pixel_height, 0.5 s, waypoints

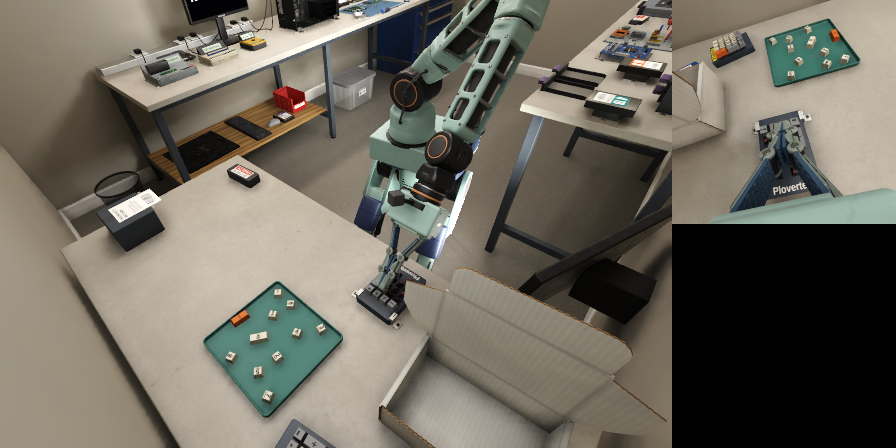R 63 583 424, -45 76 -47, -72 0 69, 0. Base. Camera 642, -5 70 71, 100 7 0

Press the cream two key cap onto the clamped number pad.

R345294085533504468524 B500500500
